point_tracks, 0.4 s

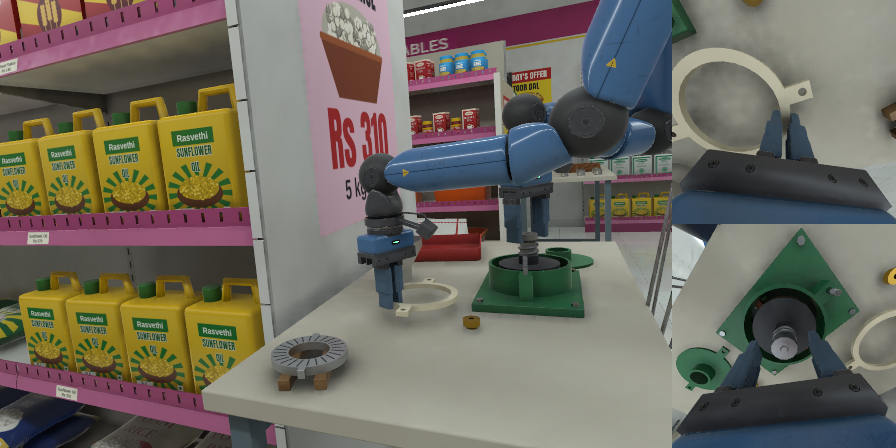R 368 18 904, 9 99 14, -86 15 -49, 66. L 98 136 844, 9 99 14, -81 16 -57, 12. Base. Camera 1140, -9 -99 -14
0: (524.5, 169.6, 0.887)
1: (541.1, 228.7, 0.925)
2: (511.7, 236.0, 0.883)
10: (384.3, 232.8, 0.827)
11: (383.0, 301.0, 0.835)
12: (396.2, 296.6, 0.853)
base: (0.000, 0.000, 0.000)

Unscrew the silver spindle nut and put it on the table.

0: (525.1, 170.0, 0.886)
1: (549.8, 231.0, 0.901)
2: (504.0, 234.5, 0.906)
10: (384.0, 245.7, 0.830)
11: (384.8, 312.6, 0.841)
12: (393.1, 309.7, 0.852)
